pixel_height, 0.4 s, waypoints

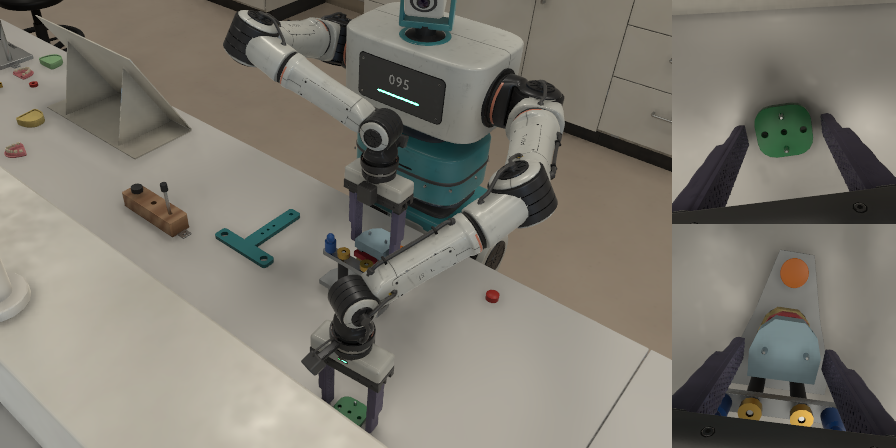R 86 861 1018, 0 100 0, 77 0 -64, 83. L 31 951 687, 0 100 0, -82 0 58, 78. Base. Camera 966, 1 62 78, 100 -1 0

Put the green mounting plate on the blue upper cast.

R374242104499500501500 L349409015500500500469 B500500500
